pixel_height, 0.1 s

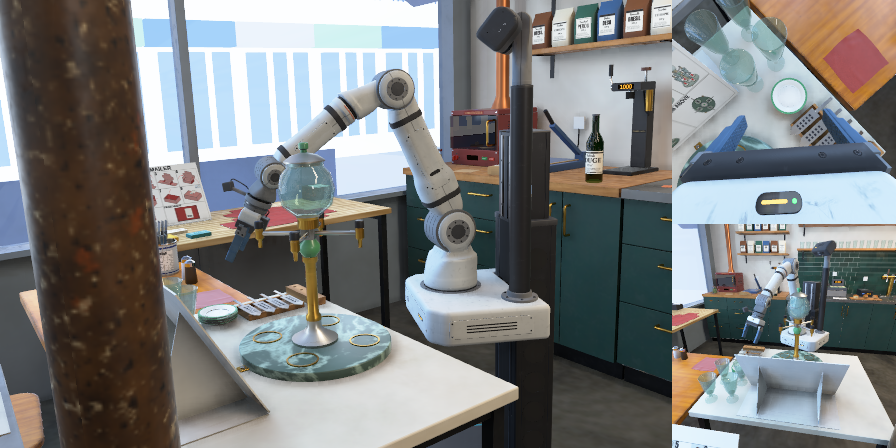R -275 362 1501, -47 88 3, 7 0 100, 110. Base. Camera 557, -1 20 98, 100 5 0

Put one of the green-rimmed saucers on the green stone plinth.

R226270141501506502500 B500500500
